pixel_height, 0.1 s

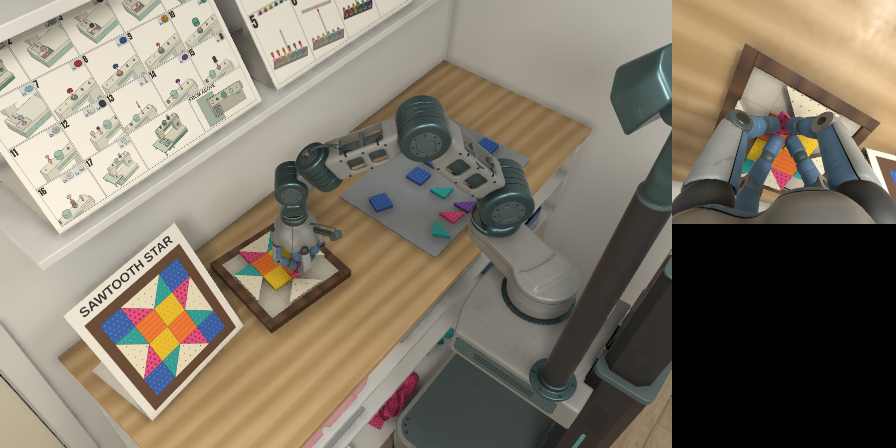R -94 1158 877, 1 100 0, -91 1 -42, 17, tips 0 -20 157, 18 0 158, 0 15 157, -15 0 157. Base. Camera 1229, 0 76 65, 100 1 0

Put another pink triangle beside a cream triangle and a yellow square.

R275273068500480501486t500503499i493500497m500495497r504500498 B500500500
